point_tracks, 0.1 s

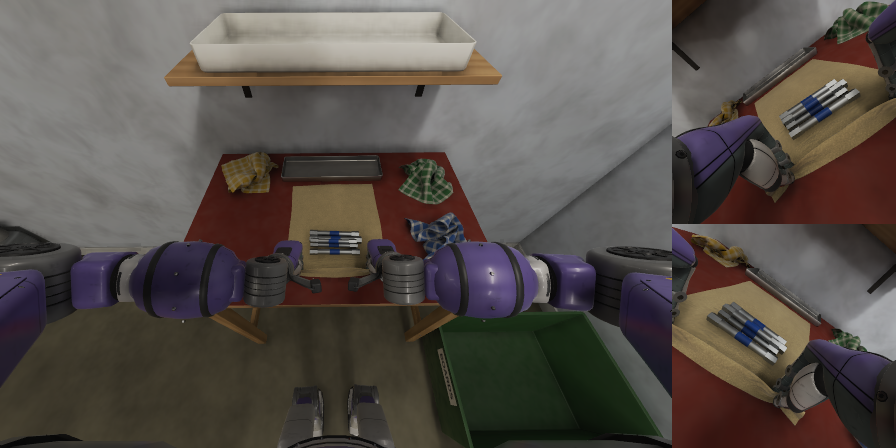R 96 115 596, -1 57 83, 0 -83 57, 0, tips 15 38 125, 25 49 125, 4 49 125, -13 47 122. L -101 118 594, 1 57 82, 0 82 -57, 0, tips 15 -38 125, 22 -51 126, 4 -49 125, -13 -47 122. Base. Head 0 54. Camera 567, 0 -58 -81
0: (378.7, 244.3, 0.497)
1: (371.6, 269.8, 0.591)
2: (370.9, 262.8, 0.602)
3: (0.015, 0.038, 0.125)
4: (0.025, 0.049, 0.125)
5: (0.004, 0.049, 0.125)
6: (-0.013, 0.047, 0.122)
10: (288.8, 245.8, 0.495)
11: (296.4, 271.2, 0.588)
12: (297.1, 264.1, 0.600)
13: (0.015, -0.038, 0.125)
14: (0.022, -0.051, 0.126)
15: (0.004, -0.049, 0.125)
16: (-0.013, -0.047, 0.122)
base: (0.000, 0.000, 0.000)
head: (-0.001, 0.949)

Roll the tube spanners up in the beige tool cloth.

0: (378.7, 244.7, 0.499)
1: (371.7, 270.0, 0.593)
2: (371.0, 263.0, 0.604)
3: (0.016, 0.060, 0.117)
4: (0.020, 0.037, 0.120)
5: (0.004, 0.045, 0.123)
6: (-0.013, 0.048, 0.122)
10: (288.6, 246.4, 0.497)
11: (296.1, 271.6, 0.590)
12: (296.8, 264.5, 0.602)
13: (0.017, -0.057, 0.118)
14: (0.020, -0.038, 0.121)
15: (0.005, -0.043, 0.122)
head: (-0.002, 0.947)
